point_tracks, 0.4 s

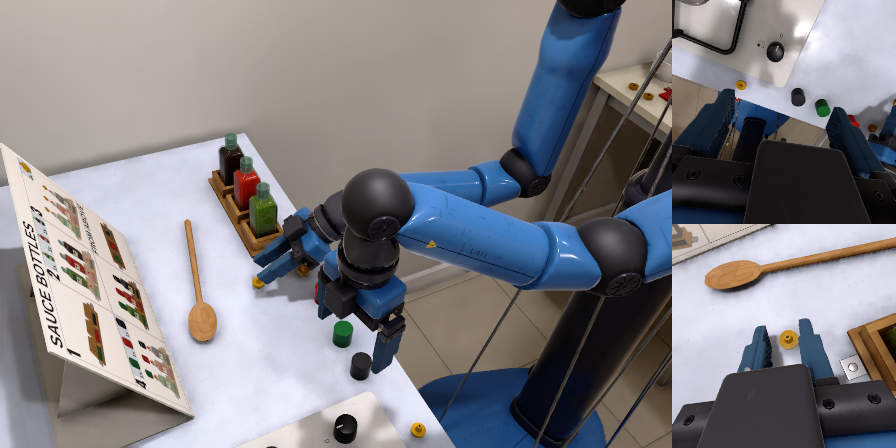R -126 78 1112, -79 56 25, -26 -68 68, 30. L 23 141 802, -8 72 69, -64 -57 51, 94. Base. Camera 876, 8 -72 -69
0: (316.9, 229.4, 1.082)
1: (266.6, 277.3, 1.095)
2: (261.3, 256.7, 1.130)
10: (364.2, 270.0, 0.719)
11: (325.0, 304.5, 0.831)
12: (383.7, 363.0, 0.773)
base: (0.000, 0.000, 0.000)

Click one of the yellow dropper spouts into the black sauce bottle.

0: (310.4, 236.0, 1.090)
1: (260.5, 283.5, 1.103)
2: (255.5, 262.8, 1.137)
10: (363.9, 270.2, 0.719)
11: (324.7, 304.6, 0.831)
12: (383.4, 363.1, 0.773)
